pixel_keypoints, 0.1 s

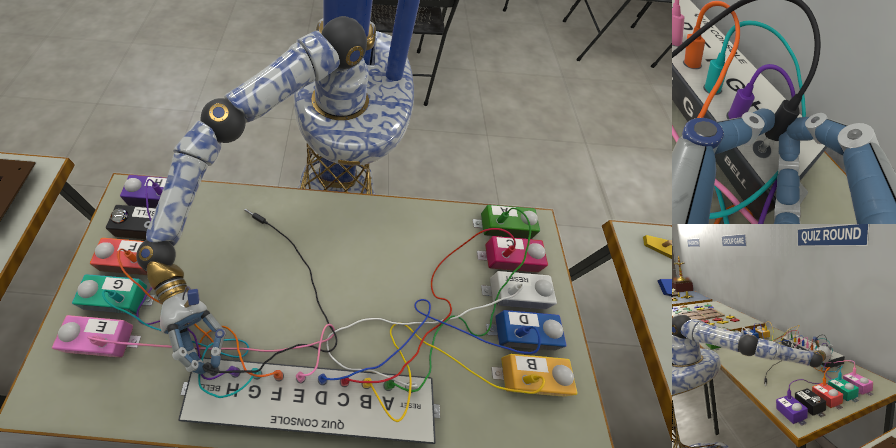R -254 275 704, 50 84 -23, -86 44 -26, 8, tips 0 -17 146, 6 8 142, -4 8 143. Base. Camera 844, 3 -49 -87

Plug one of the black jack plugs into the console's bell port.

R343625483377701505361715503t500525485i481485484m520483482 B500500500
